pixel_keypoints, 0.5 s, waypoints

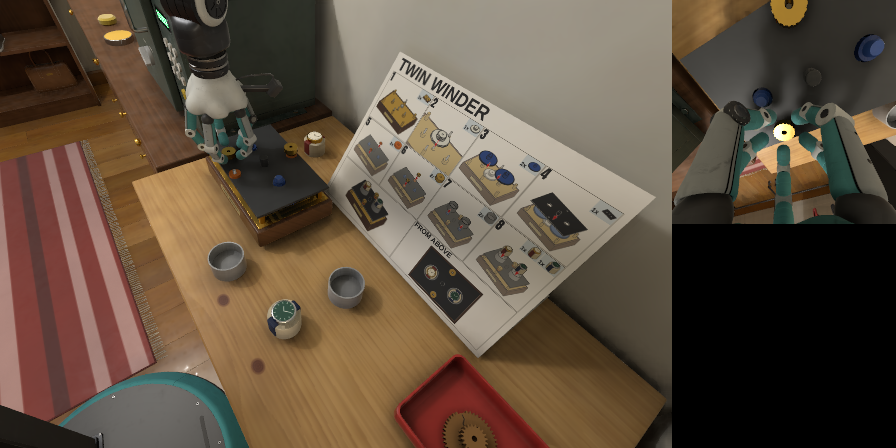R -208 -147 648, -6 65 76, -70 51 -49, 40, tips 0 -28 146, 27 -9 146, 16 22 147, -17 22 146, -26 -9 146. Camera 505, 5 -65 -76

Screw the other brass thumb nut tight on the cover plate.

R379302509403383502381397512t500506500i493502500m496494500r504495500l506502500
